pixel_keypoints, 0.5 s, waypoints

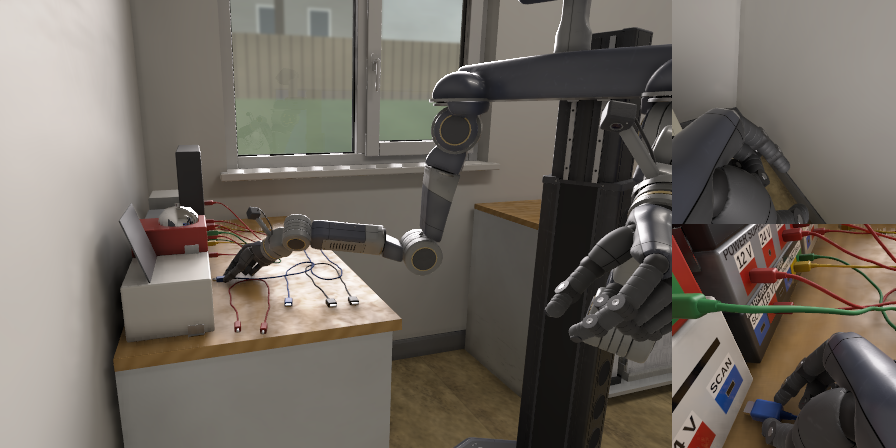R -276 132 1173, -70 71 -3, -26 -23 94, 5, tips 16 32 124, 16 60 125, 6 43 73, -10 40 65, -21 39 59. L 214 84 419, -73 66 18, 4 -23 97, 18, tips 15 -24 124, 15 -71 125, 6 -43 74, -10 -40 66, -21 -39 60. Base. Camera 1175, 0 -97 -23

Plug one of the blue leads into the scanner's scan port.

R425525500392577504391573497t500514496i502488496m500500495r500500494l501501495 L845507500722621505743652495t500500500i500500500m500500500r500500499l500500500 B500500500
